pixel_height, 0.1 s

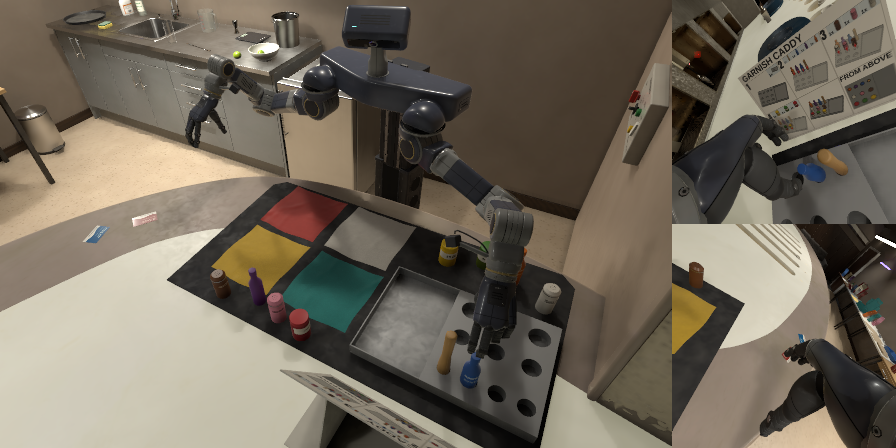R -465 729 1271, 0 100 0, -69 0 -72, 96, tips 15 -12 123, 21 106 124, 4 106 125, -13 107 122, -28 104 102. L 263 767 493, -1 100 1, 31 -1 95, 61, tips 15 -9 125, 24 -85 126, 7 -85 125, -10 -40 66, -22 -39 59. Base. Camera 989, -3 67 74, 100 4 0

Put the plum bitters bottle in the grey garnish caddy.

R209136259 L456324228500506500501t500500500i500500500m500501500r500500500l500500500 B500500500
